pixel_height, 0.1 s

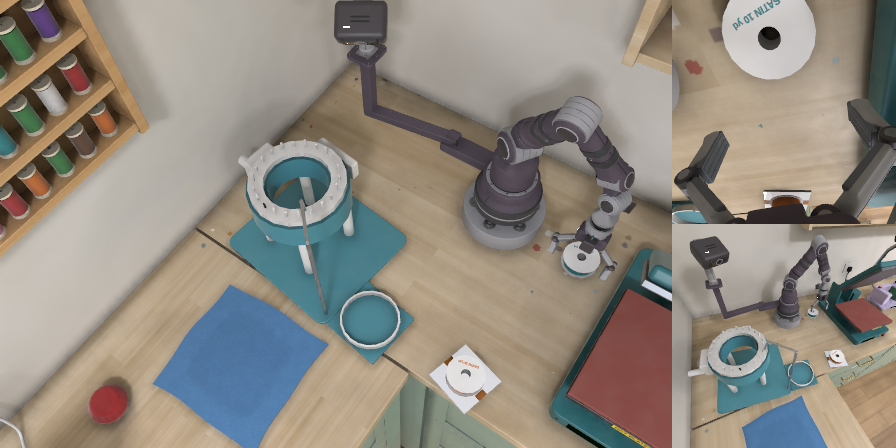R 364 1105 560, -13 99 -11, 82 4 -58, 92. Camera 1176, -8 85 52, 100 9 0

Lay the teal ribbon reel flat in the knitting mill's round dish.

R587244071497511497500
